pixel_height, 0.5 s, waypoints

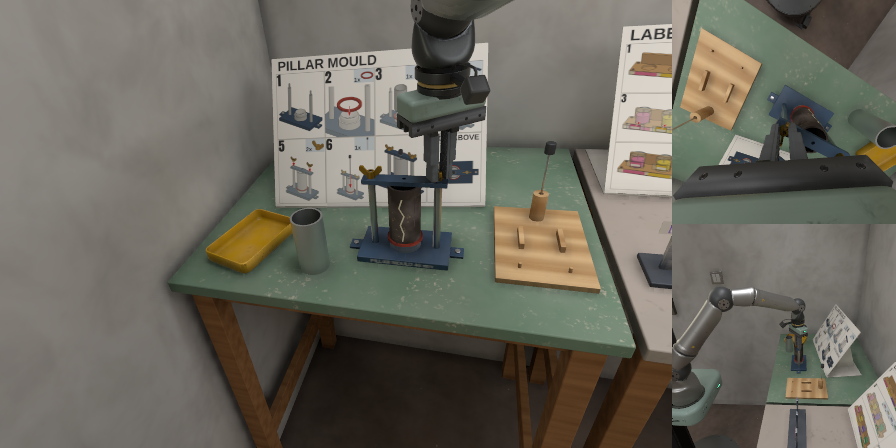R 120 304 553, 0 100 0, -95 0 -31, 11. Camera 460, -6 57 82, 99 11 0

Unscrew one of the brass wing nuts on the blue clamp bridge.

R438170156501364500489
